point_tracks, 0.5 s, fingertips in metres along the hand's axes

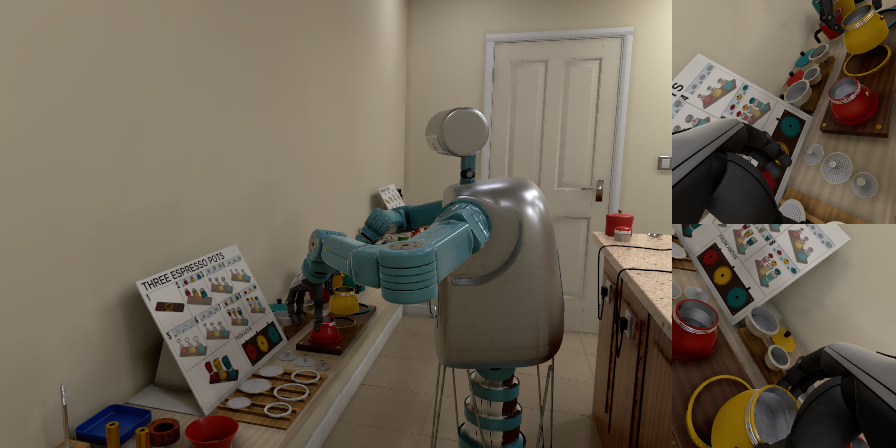R 24 192 1600, 0 99 16, -100 1 -6, 57, tips 15 11 124, 24 83 126, 6 83 125. L -67 225 1260, 0 99 15, 61 12 -79, 62, tips 15 -9 124, 24 -85 125, 6 -85 125. Base. Camera 551, 0 -99 -16
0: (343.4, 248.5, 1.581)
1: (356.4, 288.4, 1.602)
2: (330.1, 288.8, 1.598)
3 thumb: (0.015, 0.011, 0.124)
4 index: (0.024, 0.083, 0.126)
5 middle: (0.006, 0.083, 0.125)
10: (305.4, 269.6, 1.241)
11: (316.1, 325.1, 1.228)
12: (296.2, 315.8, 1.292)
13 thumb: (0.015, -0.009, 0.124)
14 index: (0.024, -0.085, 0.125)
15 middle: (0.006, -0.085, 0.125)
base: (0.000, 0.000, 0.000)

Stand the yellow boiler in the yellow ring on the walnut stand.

0: (339.6, 253.6, 1.551)
1: (350.2, 294.3, 1.572)
2: (328.7, 294.6, 1.568)
3 thumb: (0.015, 0.024, 0.123)
4 index: (0.023, 0.077, 0.125)
5 middle: (0.006, 0.077, 0.124)
10: (305.6, 269.6, 1.241)
11: (316.3, 325.0, 1.227)
12: (296.3, 315.7, 1.292)
13 thumb: (0.015, -0.008, 0.124)
14 index: (0.024, -0.086, 0.125)
